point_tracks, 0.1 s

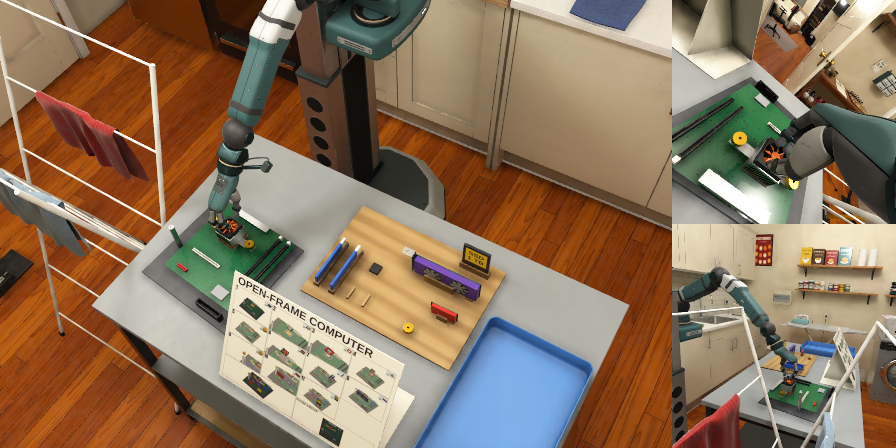R -268 -14 1796, 11 57 81, -61 68 -40, 21, tips 15 29 125, 21 65 125, 4 65 126. Base. Camera 1547, -9 -57 -82
0: (218.2, 188.7, 1.699)
1: (235.2, 212.2, 1.805)
2: (224.3, 223.2, 1.788)
3: (0.015, 0.029, 0.125)
4: (0.021, 0.065, 0.125)
5: (0.004, 0.065, 0.126)
base: (0.000, 0.000, 0.000)

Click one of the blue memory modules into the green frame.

0: (233.6, 184.5, 1.697)
1: (249.5, 207.3, 1.804)
2: (239.5, 218.7, 1.787)
3: (0.015, 0.029, 0.124)
5: (0.004, 0.066, 0.125)
